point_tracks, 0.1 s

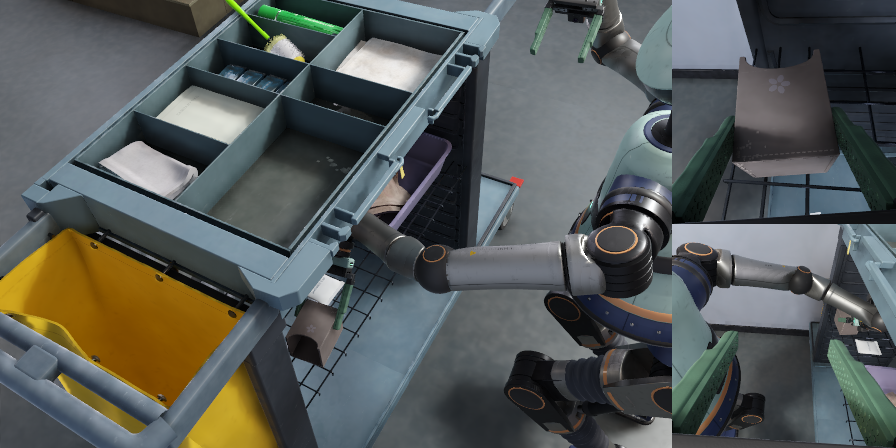R 427 -331 1289, -41 89 -22, -85 -28 44, 80. L -38 197 1412, -25 97 2, -91 -24 34, 79. Camera 1904, -11 -66 -74
0: (577.7, -0.3, 1.316)
1: (583.7, 54.9, 1.267)
2: (531.7, 46.1, 1.311)
10: (331.6, 261.5, 1.410)
11: (296.2, 309.9, 1.429)
12: (338.5, 323.5, 1.395)

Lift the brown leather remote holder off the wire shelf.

0: (577.8, -0.3, 1.316)
1: (583.8, 54.9, 1.267)
2: (531.8, 46.1, 1.311)
10: (331.4, 261.4, 1.411)
11: (296.0, 309.9, 1.429)
12: (338.7, 323.5, 1.395)
